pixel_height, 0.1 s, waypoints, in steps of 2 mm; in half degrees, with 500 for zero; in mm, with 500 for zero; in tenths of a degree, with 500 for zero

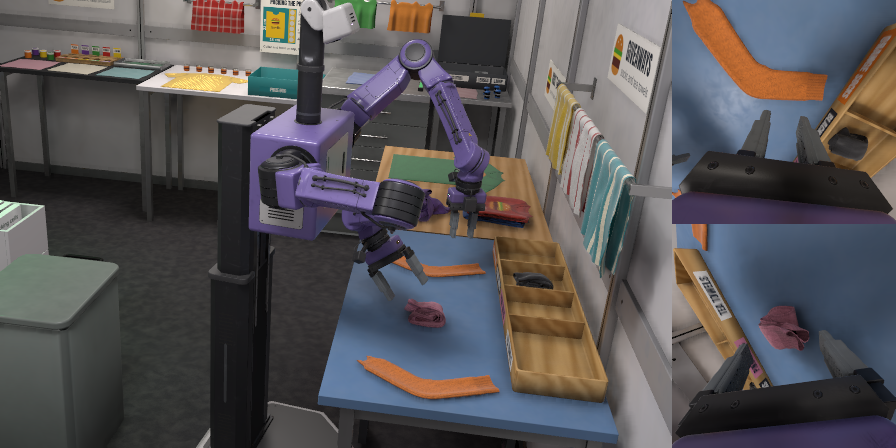R 225 832 1690, 58 77 -25, -70 64 33, 94. L 392 776 1928, 0 100 1, 99 0 11, 38. Base. Camera 1709, 2 37 93, 100 -6 0

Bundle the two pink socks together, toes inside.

R406284441505510504501 L461232466 B500500500
